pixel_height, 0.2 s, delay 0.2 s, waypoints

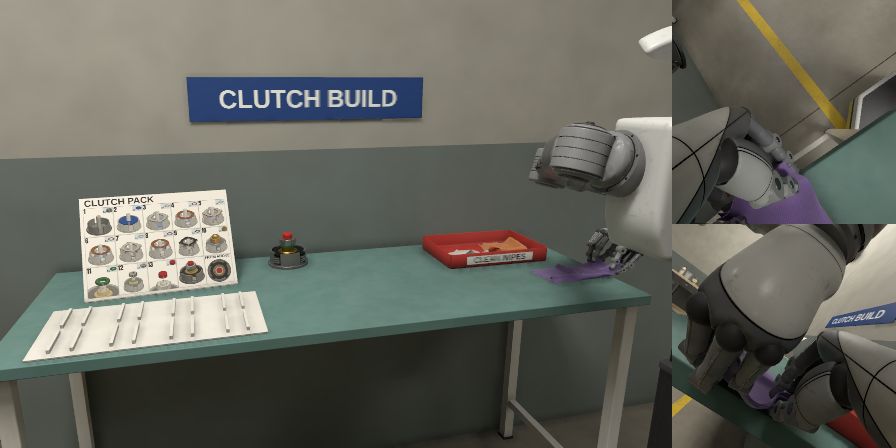R 845 538 1615, -63 76 -16, -74 -65 -18, 1, tips 17 42 135, 26 60 136, 7 59 136, -11 43 71. L 867 537 1531, -63 76 -16, -74 -65 -18, 0, tips 17 -43 135, 26 -59 136, 7 -57 136, -11 -43 71. Base. Camera 564, 0 25 97, 100 0 0

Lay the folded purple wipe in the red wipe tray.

R594259024500500501499t501506499i500494499m500494499r500500500 L614267025t501493499i500507500m499505499r500500500 B500500500
